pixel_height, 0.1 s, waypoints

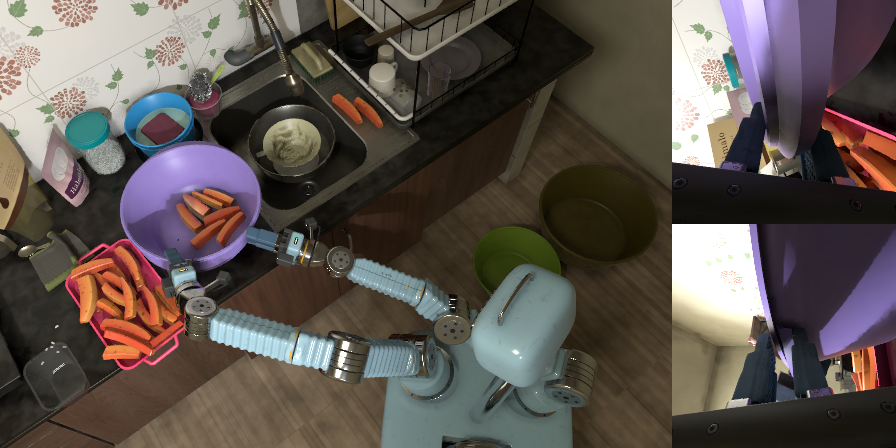R -275 1235 649, -94 -24 23, -23 97 7, 19. L -465 1243 591, -50 35 79, -12 88 -47, 34. Camera 1370, -5 88 48, 100 6 0

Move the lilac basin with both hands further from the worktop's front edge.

R249236128496497499481 L173259120500504501466
